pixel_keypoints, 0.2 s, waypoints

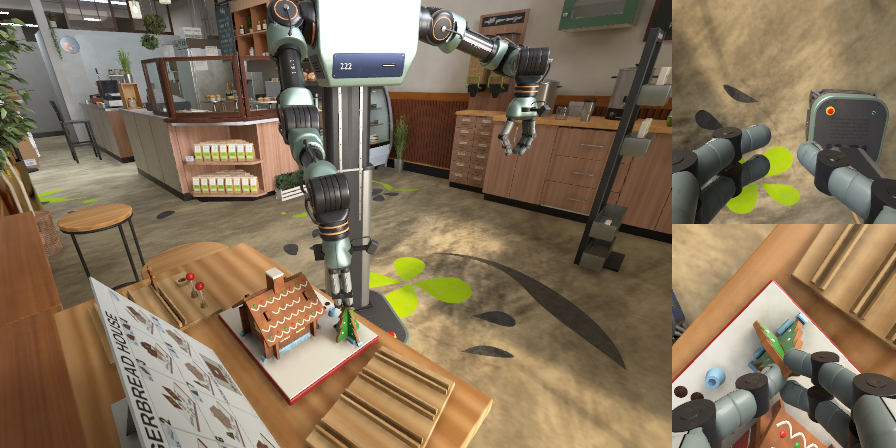R 18 162 688, 13 94 31, -1 31 -95, 0, tips 0 -7 145, 12 8 147, -12 4 145. L 532 -223 972, 2 91 42, -96 13 -24, 17, tips 0 18 146, 12 -17 147, -12 -17 146. Base. Camera 546, -2 -91 -42

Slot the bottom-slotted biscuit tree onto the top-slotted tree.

R499537497506610499507617499t500502499i500495498m500501501 L684324500669388499682387501t500501500i500500500m500500500 B500500500
